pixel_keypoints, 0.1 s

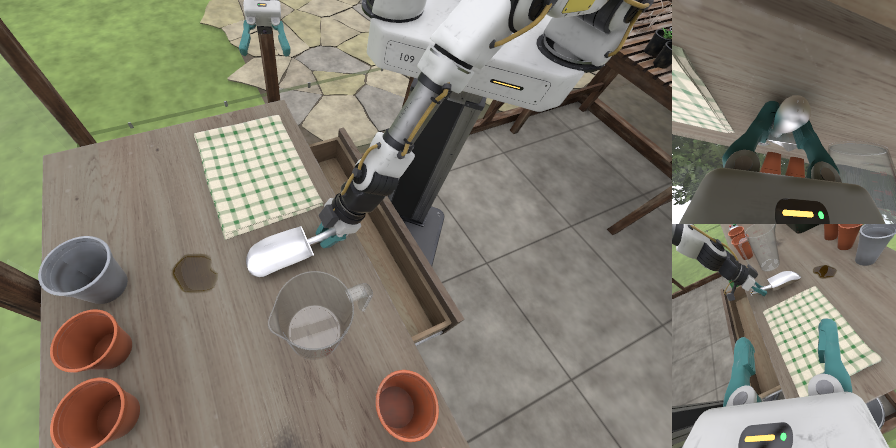R -148 -366 681, 7 100 -6, -99 6 -15, 72. L -24 28 699, -48 57 67, 41 82 -41, 11. Camera 1511, 5 -52 -85

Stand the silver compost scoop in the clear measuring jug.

R425157500451238500406237500 L518459478490518483486507477
